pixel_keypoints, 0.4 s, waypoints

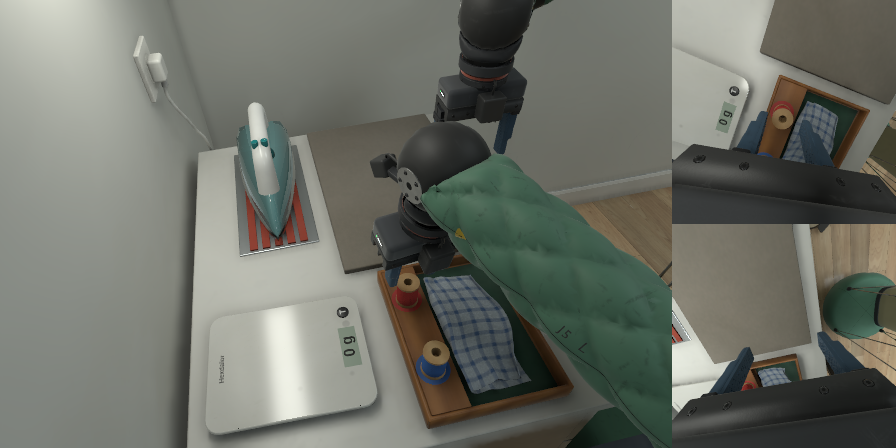R 209 -115 684, 7 70 71, 98 -18 8, 90. L 101 63 591, -1 56 83, 94 -27 19, 46. Base. Camera 566, -6 -70 -71

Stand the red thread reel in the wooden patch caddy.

R645282500 L654450378658524406590557394
